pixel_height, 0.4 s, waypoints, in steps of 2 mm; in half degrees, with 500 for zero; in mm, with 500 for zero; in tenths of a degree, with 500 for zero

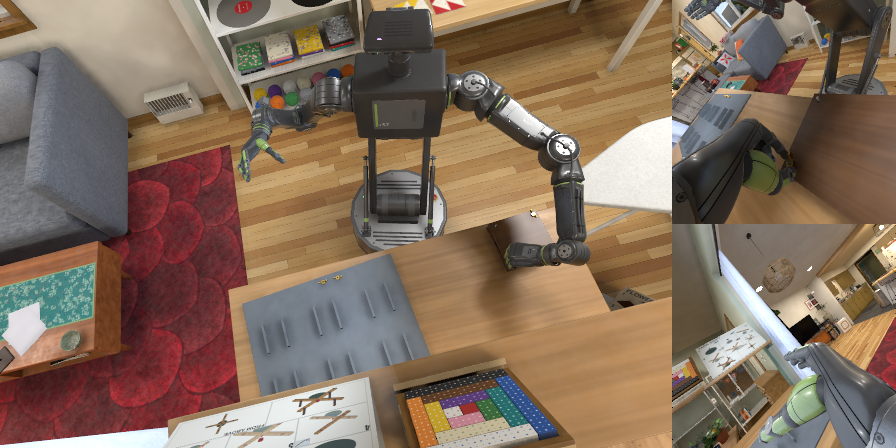R -358 1016 653, 54 8 -84, -78 -32 -54, 96, tips 15 -12 123, 21 106 124, 4 106 125, -13 107 122, -28 104 102. L 409 1309 419, 1 100 -1, 93 -1 -37, 4, tips 15 -33 124, 15 -62 125, 7 -44 72, -10 -40 65, -21 -40 58. Base. Camera 2226, -12 91 40, 99 14 0

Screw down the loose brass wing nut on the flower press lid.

R265165606500500500500 L517256467499397501506t500504500i500497500m500500501r500500501l500500501 B500500500
